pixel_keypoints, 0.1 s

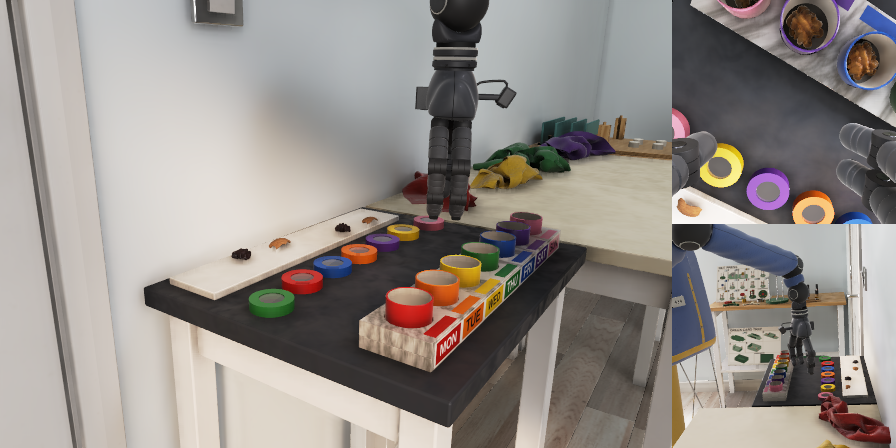R 159 -43 804, -2 96 29, -16 28 -95, 94, tips 0 -64 177, 15 52 178, -15 54 178. Camera 274, 1 -96 -28

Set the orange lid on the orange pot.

R596330493587445484593467504t500509500i500489500m500488500
